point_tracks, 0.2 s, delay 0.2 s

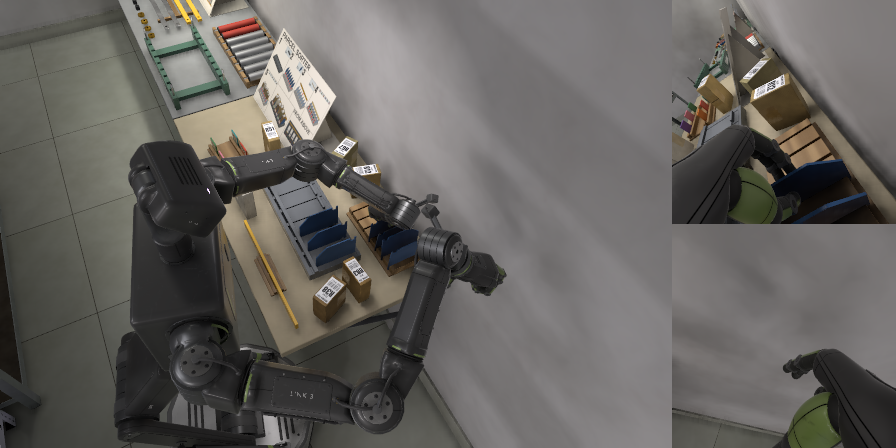R 283 129 1089, -2 59 81, 98 -16 14, 96, tips 15 -12 123, 23 106 124, 6 106 125, -10 40 66, -21 39 60. L 157 -13 1539, 6 50 86, 46 75 -47, 16, tips 15 -31 124, 24 -62 126, 6 -62 125, -10 -40 66, -22 -40 60. Base. Camera 1326, 1 -59 -81
0: (480.3, 252.6, 0.992)
1: (440.9, 287.7, 1.081)
2: (491.7, 278.5, 1.097)
3: (0.015, -0.012, 0.123)
4: (0.023, 0.106, 0.124)
5: (0.006, 0.106, 0.125)
6: (-0.010, 0.040, 0.066)
7: (-0.021, 0.039, 0.060)
10: (387.7, 197.3, 1.435)
11: (389.7, 223.3, 1.530)
12: (383.7, 214.4, 1.547)
13: (0.015, -0.031, 0.124)
14: (0.024, -0.062, 0.126)
15: (0.006, -0.062, 0.125)
16: (-0.010, -0.040, 0.066)
17: (-0.022, -0.040, 0.060)
base: (0.000, 0.000, 0.000)

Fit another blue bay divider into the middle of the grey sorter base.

0: (480.3, 252.7, 0.992)
1: (440.8, 287.8, 1.081)
2: (491.7, 278.5, 1.097)
6: (-0.010, 0.041, 0.066)
7: (-0.021, 0.039, 0.059)
10: (387.7, 197.4, 1.435)
11: (388.8, 222.1, 1.532)
12: (384.5, 215.7, 1.545)
13: (0.015, -0.035, 0.124)
14: (0.024, -0.055, 0.125)
15: (0.006, -0.056, 0.125)
16: (-0.010, -0.040, 0.065)
17: (-0.022, -0.040, 0.059)
